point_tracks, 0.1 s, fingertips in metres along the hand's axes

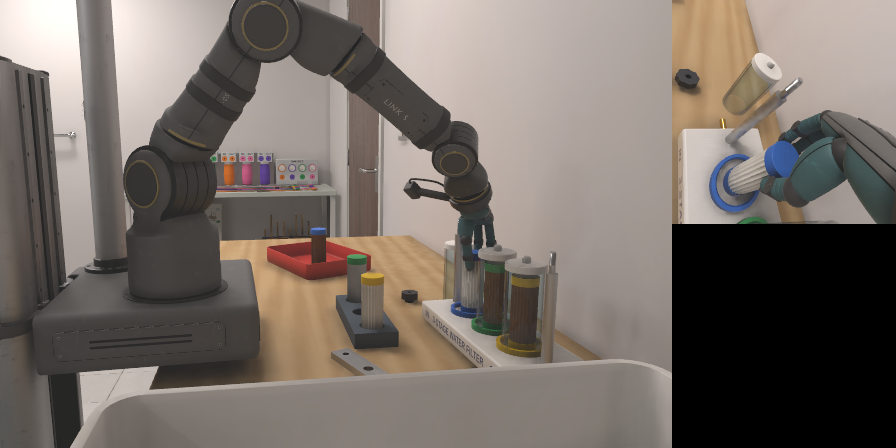R 231 62 904, 1 99 17, 63 -14 76, 27, tips 12 19 104, 21 59 105, 3 57 104. Base. Camera 328, 0 -99 -16
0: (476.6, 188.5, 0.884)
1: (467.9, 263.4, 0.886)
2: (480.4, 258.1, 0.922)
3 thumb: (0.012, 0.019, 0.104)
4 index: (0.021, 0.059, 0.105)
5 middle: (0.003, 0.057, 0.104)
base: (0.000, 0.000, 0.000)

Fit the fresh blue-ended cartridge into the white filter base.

0: (476.7, 188.7, 0.884)
1: (469.3, 262.8, 0.891)
2: (478.1, 259.0, 0.917)
3 thumb: (0.013, 0.024, 0.103)
4 index: (0.020, 0.057, 0.104)
5 middle: (0.004, 0.056, 0.104)
